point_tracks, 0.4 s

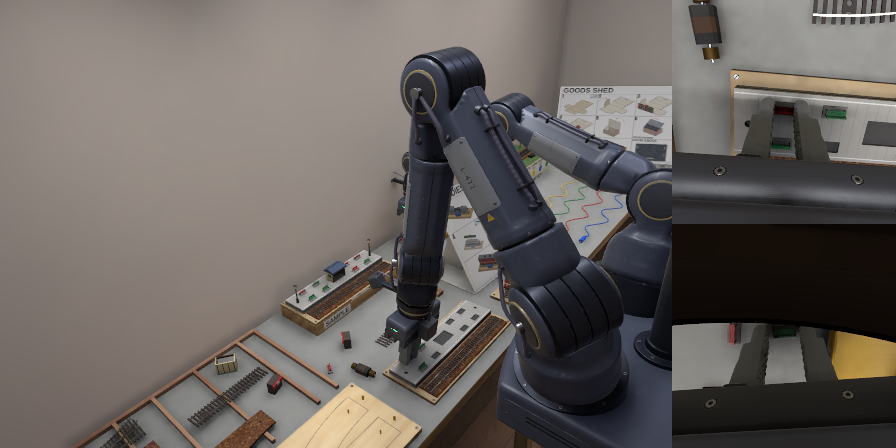R 220 20 1446, -2 85 53, 57 -43 70, 26. L 144 258 970, -1 84 54, 69 -38 61, 16. Base. Camera 720, -10 -88 -46
0: (413.5, 194.0, 1.382)
1: (405.7, 233.3, 1.430)
2: (413.1, 226.4, 1.462)
10: (413.3, 308.1, 0.905)
11: (413.2, 348.6, 0.981)
12: (402.1, 358.6, 0.959)
base: (0.000, 0.000, 0.000)

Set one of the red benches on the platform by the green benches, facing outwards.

0: (413.5, 194.0, 1.382)
1: (406.8, 232.3, 1.434)
2: (412.1, 227.4, 1.458)
10: (413.7, 308.9, 0.905)
11: (416.1, 347.0, 0.986)
12: (400.5, 361.3, 0.955)
